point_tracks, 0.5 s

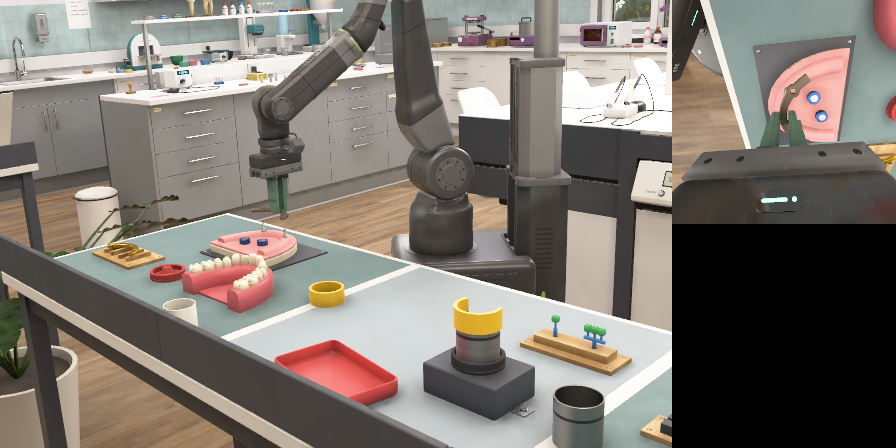R -125 -39 1703, 5 96 27, -74 21 -64, 12. Base. Camera 515, -5 -96 -27
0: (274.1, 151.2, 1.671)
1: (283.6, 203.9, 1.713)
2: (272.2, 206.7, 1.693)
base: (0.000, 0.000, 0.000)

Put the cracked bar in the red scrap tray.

0: (281.2, 155.8, 1.542)
1: (289.1, 213.3, 1.580)
2: (281.3, 215.3, 1.567)
